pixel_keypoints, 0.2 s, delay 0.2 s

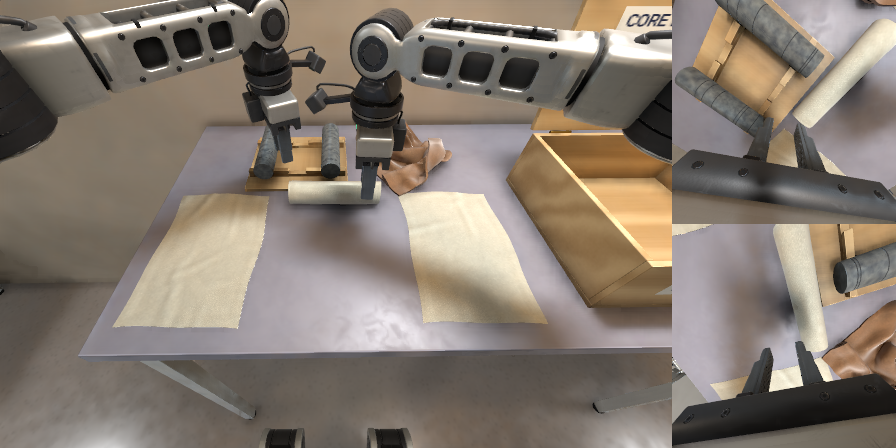R 54 -68 477, 0 66 75, 7 -75 66, 32. L -99 -140 523, 0 59 81, 43 73 -54, 30. Base. Head 0 49. Camera 400, 0 -66 -75

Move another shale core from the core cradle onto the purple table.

R535365428527482438529449443 L423291503447393514432370508 B500500500
